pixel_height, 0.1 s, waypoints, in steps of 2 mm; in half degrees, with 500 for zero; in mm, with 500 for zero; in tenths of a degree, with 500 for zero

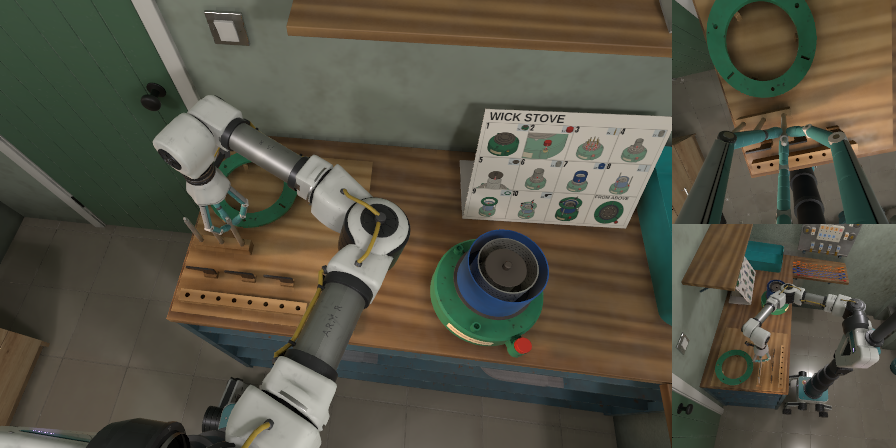R -283 863 443, 0 100 0, 64 0 -77, 7, tips 0 -9 200, 9 5 200, -9 5 200. Base. Camera 1893, -4 89 45, 100 4 0

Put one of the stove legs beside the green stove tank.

R227211540499501500493t500509497i488493495m513492495 B500499500
